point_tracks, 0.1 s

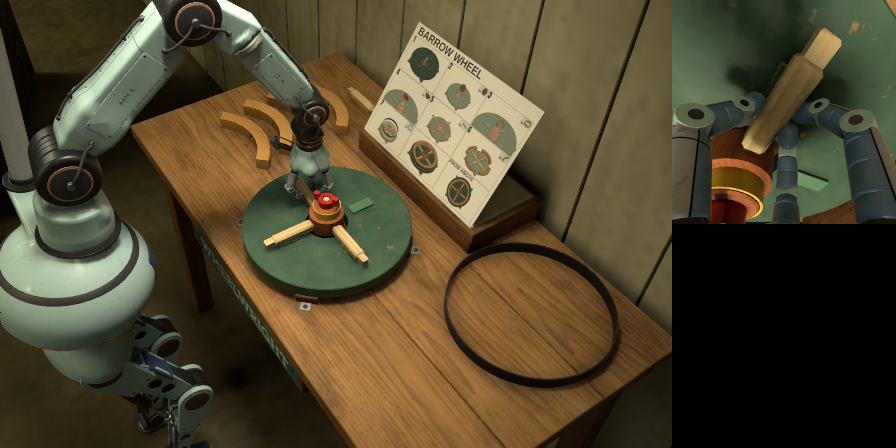R -60 -75 1639, -1 69 73, 85 -38 37, 19, tips 0 -26 146, 10 10 143, -8 9 143. Base. Camera 1207, 0 -69 -73
0: (308.6, 152.7, 1.551)
1: (302.6, 194.3, 1.631)
2: (316.7, 188.3, 1.646)
3: (0.000, -0.026, 0.146)
4: (0.010, 0.010, 0.143)
5: (-0.008, 0.009, 0.143)
base: (0.000, 0.000, 0.000)

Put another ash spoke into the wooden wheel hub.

0: (308.7, 153.4, 1.551)
1: (305.5, 193.8, 1.634)
2: (314.2, 190.1, 1.643)
3: (0.000, -0.021, 0.145)
4: (0.009, 0.007, 0.143)
5: (-0.007, 0.006, 0.142)
